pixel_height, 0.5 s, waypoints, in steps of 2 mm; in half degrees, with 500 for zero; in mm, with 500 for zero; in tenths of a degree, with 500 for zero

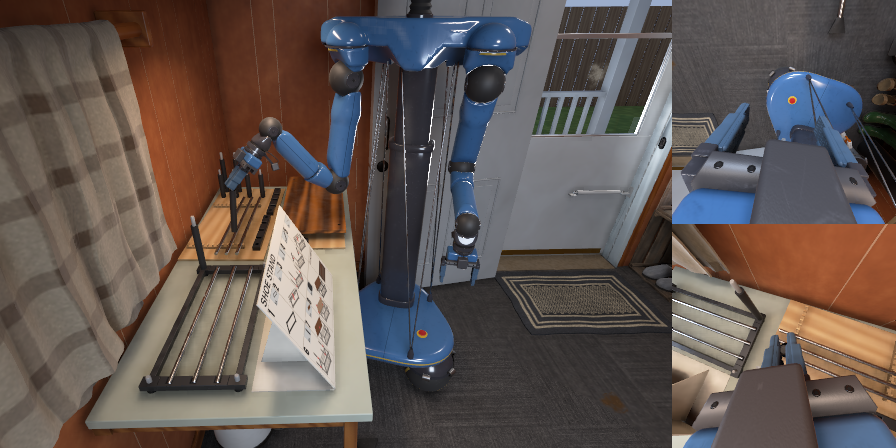R -350 512 1145, -61 73 -31, -50 -4 87, 11. L 420 836 1050, 0 100 0, -98 0 18, 94. Base. Camera 1549, 0 50 86, 100 1 0

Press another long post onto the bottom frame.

R249201516503451491490 B500500500
